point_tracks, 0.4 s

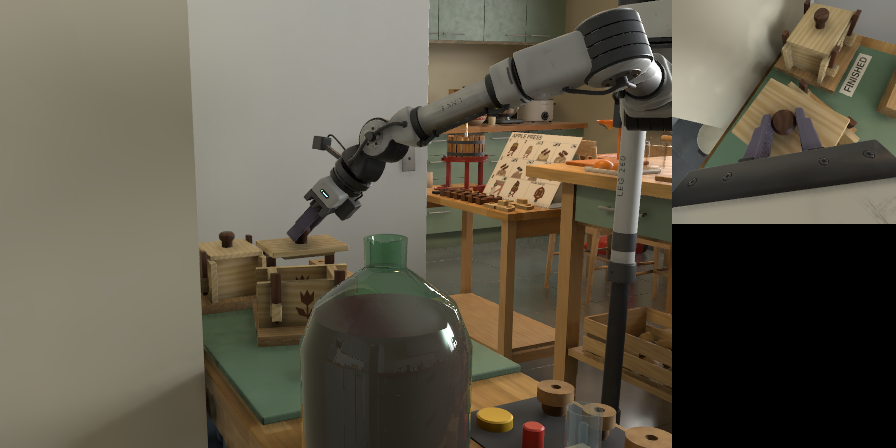R -62 11 1252, -63 65 42, 42 -18 89, 31. Base. Camera 432, -1 -98 -18
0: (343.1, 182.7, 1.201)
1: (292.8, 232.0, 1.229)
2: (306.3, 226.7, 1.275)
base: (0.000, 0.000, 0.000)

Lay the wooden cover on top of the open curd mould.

0: (340.0, 195.9, 1.210)
1: (294.9, 241.5, 1.260)
2: (309.5, 237.4, 1.292)
